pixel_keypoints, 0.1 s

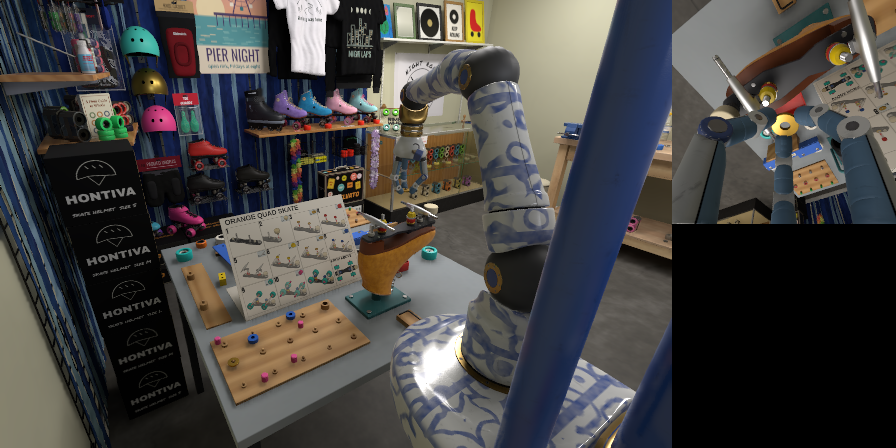R 202 -103 1018, -1 92 39, -89 -19 42, 21, tips 0 -17 147, 17 10 147, -17 10 147. Base. Camera 1424, 0 -92 -40

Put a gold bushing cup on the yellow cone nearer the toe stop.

R579392516580454519571452513t500508497i493495497m509493495 B500500500
